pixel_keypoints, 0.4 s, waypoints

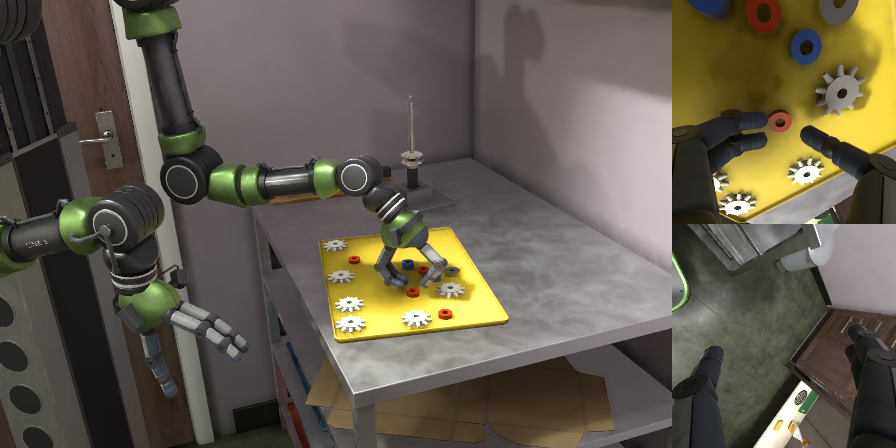R -187 200 924, 60 79 14, 74 -48 -48, 126, tips 0 -75 146, 12 74 147, -12 74 147. L 148 119 1261, 20 93 31, 84 1 -55, 30, tips 0 24 130, 12 -23 131, -12 -23 131. Base. Camera 1435, -7 -92 -39

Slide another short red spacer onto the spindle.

R311613501333740500401682502i500500500m500500500 L566516505587605506567603504i500500500m500500499 B500500500
